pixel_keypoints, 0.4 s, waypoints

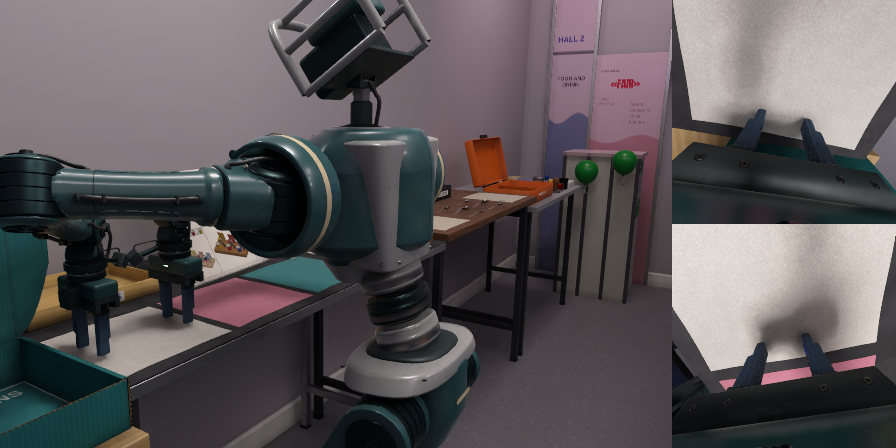R -321 182 1179, 0 98 19, -83 -11 54, 49. L -428 211 1023, 0 98 19, 83 11 -55, 50. Base. Camera 1263, 0 -98 -19

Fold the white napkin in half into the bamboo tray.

R339551501 L252582501270687501246674501 B500500500
